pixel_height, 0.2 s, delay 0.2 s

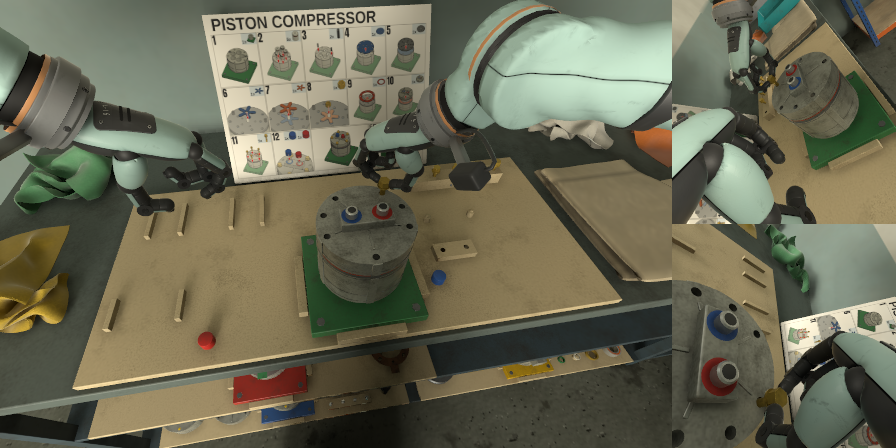R 64 287 301, 5 99 9, -86 0 51, 5, tips 15 25 91, 15 48 92, 6 37 53. L -149 237 218, 0 100 0, -89 0 -46, 15, tips 14 -20 91, 14 -58 91, 5 -37 62. Base. Head -1 37. Camera 460, 0 78 63, 100 0 0

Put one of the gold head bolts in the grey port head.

R382189161500500500495t500502499i500498499m500500499 L189203223500500500501t500500500i500500500m500500500 B500500500
